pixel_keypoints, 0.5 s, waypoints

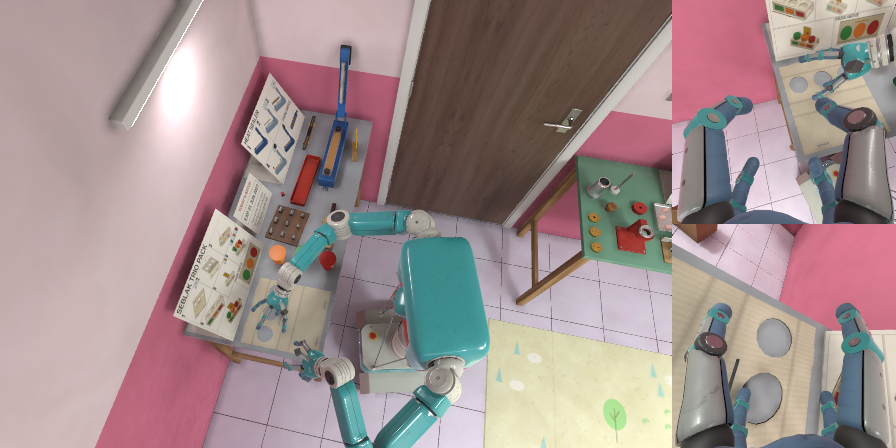R -257 365 1569, -42 85 31, -84 -49 24, 126, tips 0 -73 123, 72 0 123, 0 72 123, -67 0 125. L -120 440 1336, -60 8 79, -16 -99 -2, 86, tips 0 50 124, 50 0 123, 0 -50 123, -50 0 123. Base. Camera 1625, 1 -46 -89

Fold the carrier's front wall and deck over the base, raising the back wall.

R461609498465662497433630498r490500497 L483710500460674500465725500t500500500i500500500m500500500r500500500 B500500500
